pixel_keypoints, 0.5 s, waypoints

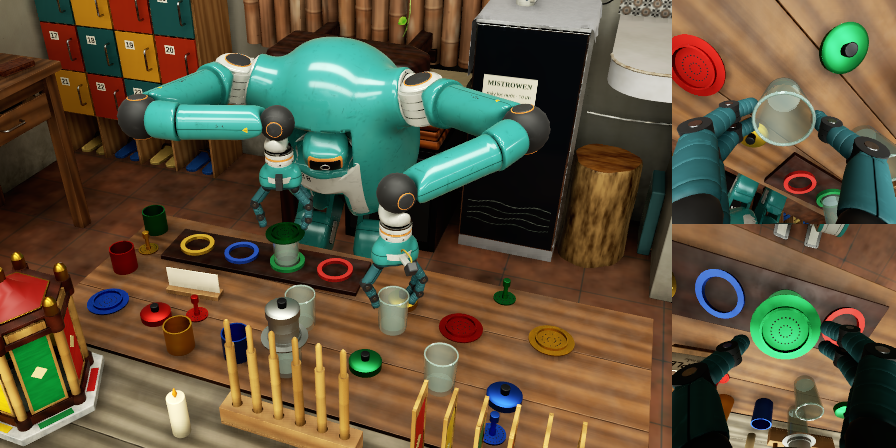R -116 -7 1562, 2 84 54, 100 -1 -2, 75, tips 0 -46 146, 12 46 147, -12 46 147. L 111 143 1378, 2 85 53, -96 17 -24, 53, tips 0 36 145, 12 -34 146, -12 -34 146. Base. Camera 1723, -2 -84 -54

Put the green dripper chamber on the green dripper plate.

R403398511385471508430468513t500499500i500500500m500500500 L515446508500529507527521507t500486497i500511498m500511498 B500500500
